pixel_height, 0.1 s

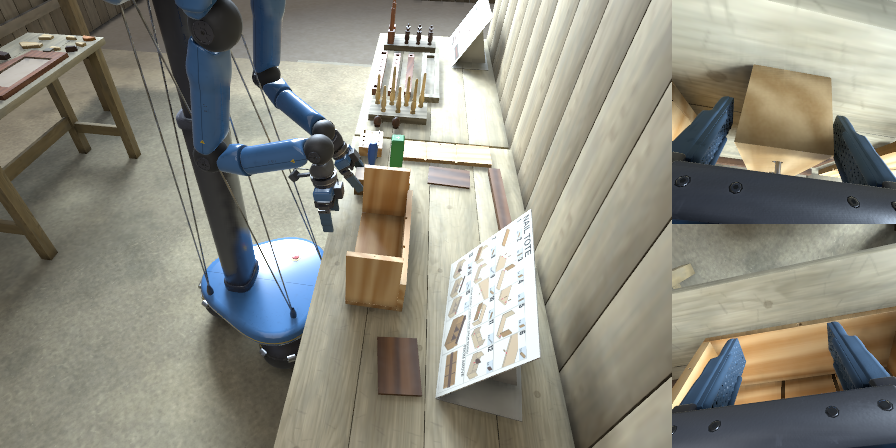R -18 834 891, 12 99 -4, 17 2 98, 80. L 83 948 1208, 57 82 -9, 15 0 99, 92. Base. Camera 993, 0 69 72, 100 1 0

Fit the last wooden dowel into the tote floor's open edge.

R330216159 L354170076 B500500500
